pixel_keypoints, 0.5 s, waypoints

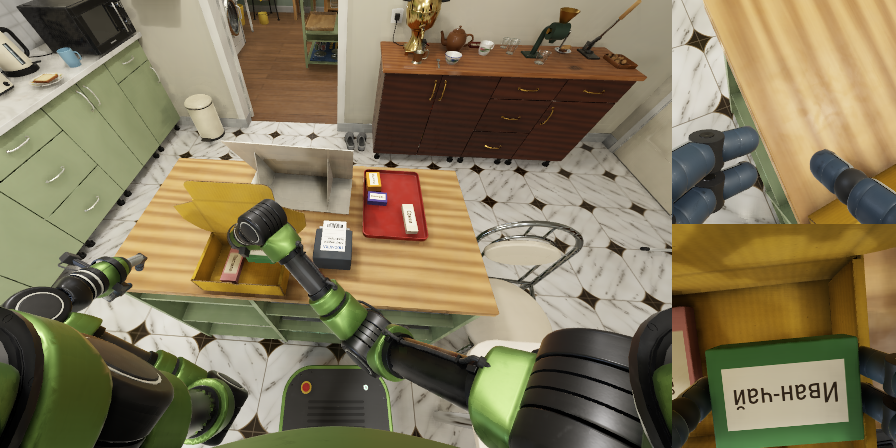R -213 79 711, 2 39 92, 100 6 -5, 74, tips 0 -45 145, 12 46 147, -12 46 147. L -509 128 611, -34 17 93, 54 -77 34, 29, tips 0 24 146, 12 -23 146, -12 -23 147. Base. Head 0 54. Camera 745, 0 -58 -81

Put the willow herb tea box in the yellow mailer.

R414543619414556600439559603t500514499i500488499m500489499 L270577500302565498288586502i500500500m500500500
